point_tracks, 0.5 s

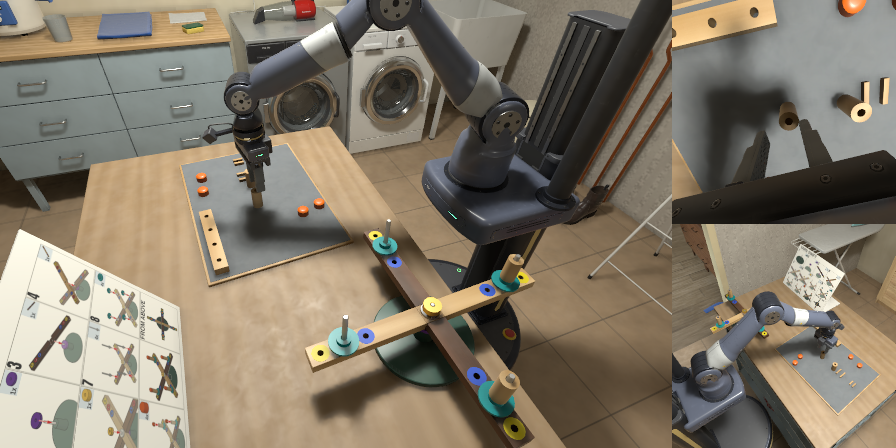R -195 -104 923, -1 74 67, -49 -59 64, 38. Base. Camera 636, 2 -74 -67
0: (248.9, 137.3, 0.842)
1: (260.2, 187.1, 0.904)
2: (251.8, 174.7, 0.941)
base: (0.000, 0.000, 0.000)

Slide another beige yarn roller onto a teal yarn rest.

0: (246.3, 139.0, 0.850)
1: (257.3, 188.2, 0.912)
2: (249.2, 175.8, 0.949)
